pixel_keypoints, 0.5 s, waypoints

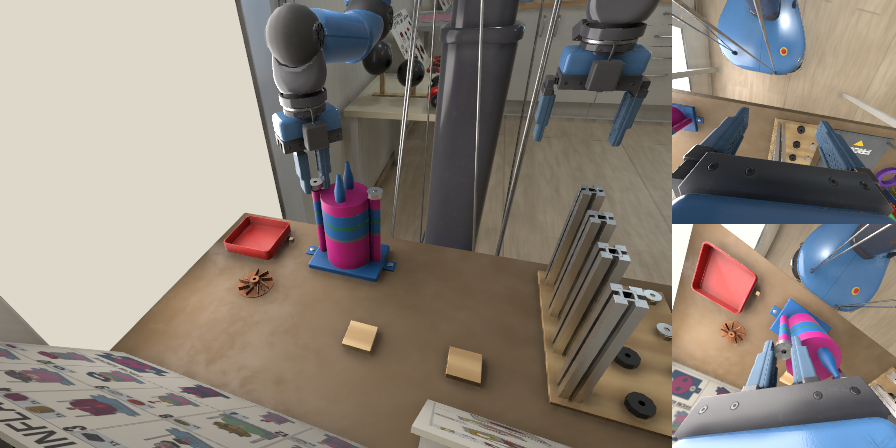R -36 -72 594, 9 80 60, 92 -30 26, 23. L 379 -143 547, 8 80 60, 93 15 -33, 94. Base. Camera 462, -8 -80 -60

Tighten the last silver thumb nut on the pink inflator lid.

R469332501470431527487439474 L766240501 B500500500
